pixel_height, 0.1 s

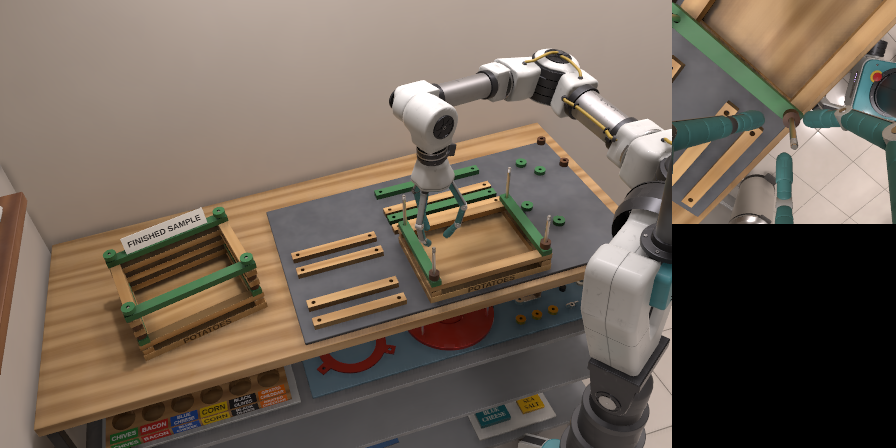R 109 953 1013, 1 100 0, 46 0 -89, 39, tips 0 -26 199, 22 13 200, -22 13 200. Base. Camera 1144, -7 66 74, 99 11 0

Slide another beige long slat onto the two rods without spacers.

R434215185500505500499t500500500i500500500m500500500 B500500500
